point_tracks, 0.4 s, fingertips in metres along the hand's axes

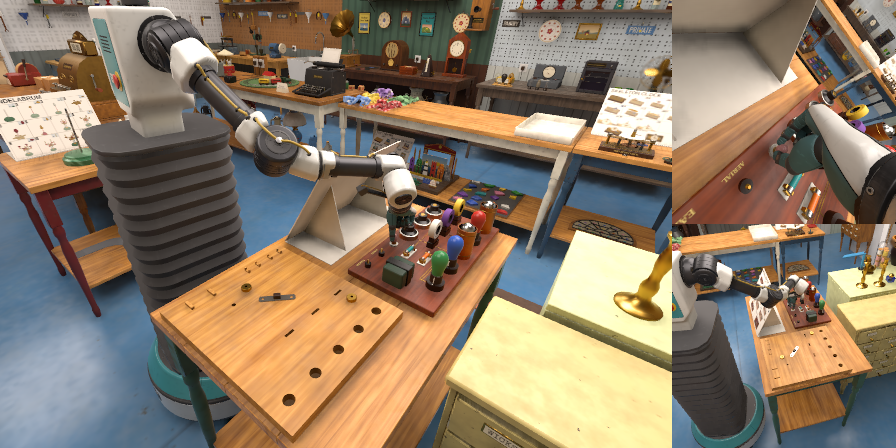R 174 34 1043, -3 88 47, 32 -44 84, 3, tips 15 33 124, 18 56 125, 7 45 69, -10 42 62, -21 40 56. Base. Camera 597, 1 -86 -51
0: (396.6, 198.0, 0.986)
1: (391.5, 236.0, 1.033)
2: (392.8, 232.5, 1.052)
3 thumb: (0.015, 0.033, 0.124)
4 index: (0.018, 0.056, 0.125)
5 middle: (0.007, 0.045, 0.069)
6 ring: (-0.010, 0.042, 0.062)
7 little: (-0.021, 0.040, 0.056)
base: (0.000, 0.000, 0.000)

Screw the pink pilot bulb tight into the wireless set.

0: (397.9, 197.9, 0.984)
1: (392.9, 236.4, 1.028)
2: (394.5, 232.1, 1.052)
3 thumb: (0.018, 0.029, 0.124)
4 index: (0.015, 0.062, 0.126)
